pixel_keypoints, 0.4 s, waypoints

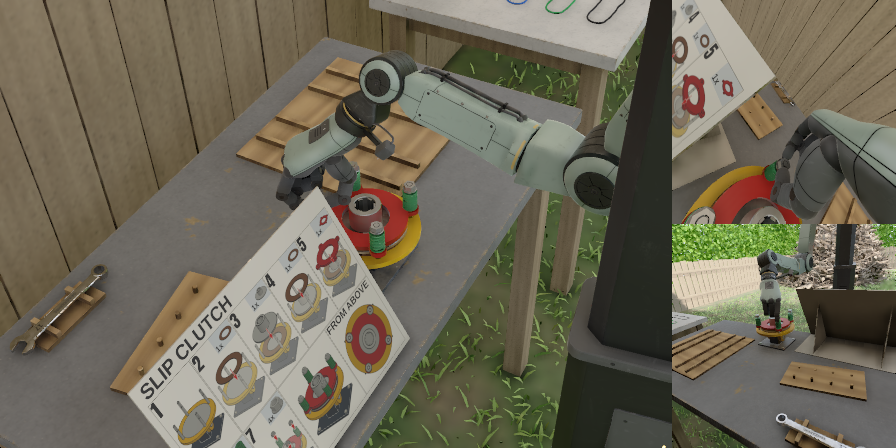R -30 -27 1488, 7 73 68, -100 5 4, 7, tips 22 37 129, 24 72 131, 8 55 76, -13 52 68. Base. Camera 1149, -6 -72 -69

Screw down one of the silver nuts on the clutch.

R476388501488476499477472503t503515493i503485492m500500500r500500500 B500500500
